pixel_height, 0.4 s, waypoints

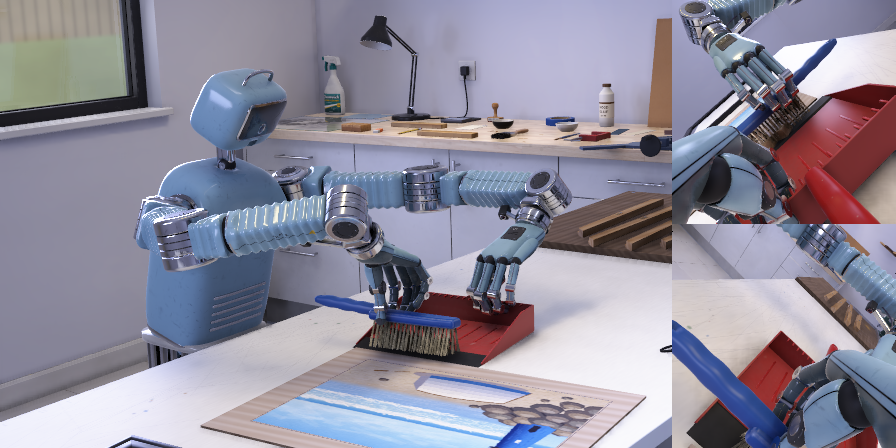R 65 530 1833, -2 99 -10, 52 10 85, 33, tips 16 60 129, 25 109 128, 6 109 128, -11 108 123, -28 106 106. L 255 558 1942, 0 100 0, 68 0 73, 0, tips 16 -79 125, 23 -94 126, 6 -93 126, -12 -90 121, -28 -92 106. Camera 598, -1 20 98, 100 5 0

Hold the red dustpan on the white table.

R404301070501500499485t500515498i499486497m500491497r500495499l500500500 L492305040501500500500t501485495i499512495m500505498r500504498l501500499
